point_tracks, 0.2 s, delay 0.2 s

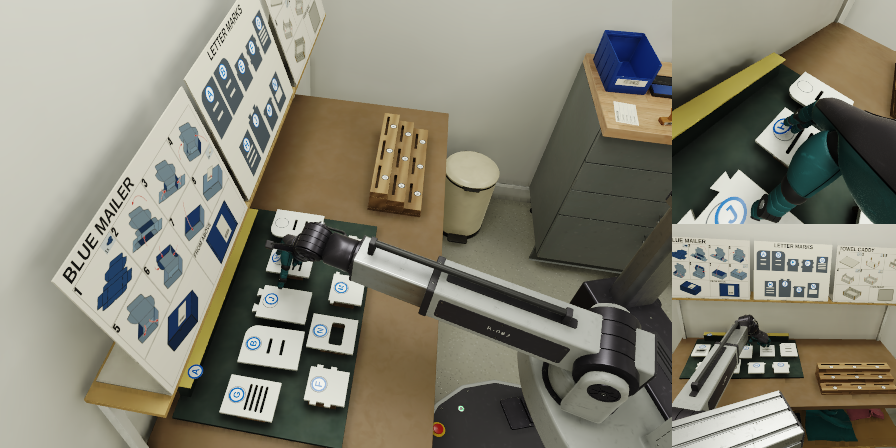R -140 111 1329, -36 73 58, -5 -64 77, 93, tips 15 -10 122, 24 104 119, 6 105 123, -8 32 78, -18 32 70. Base. Camera 1139, 3 -67 -75
0: (295.3, 232.6, 1.259)
1: (279.9, 282.2, 1.285)
2: (281.2, 251.4, 1.372)
3: (0.015, -0.010, 0.122)
4: (0.024, 0.104, 0.119)
5: (0.006, 0.105, 0.123)
6: (-0.008, 0.032, 0.078)
7: (-0.018, 0.032, 0.070)
base: (0.000, 0.000, 0.000)

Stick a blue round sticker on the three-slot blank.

0: (290.6, 232.8, 1.257)
1: (279.8, 283.1, 1.287)
2: (281.7, 252.0, 1.374)
3: (0.015, -0.010, 0.123)
6: (-0.009, 0.031, 0.077)
7: (-0.018, 0.032, 0.071)
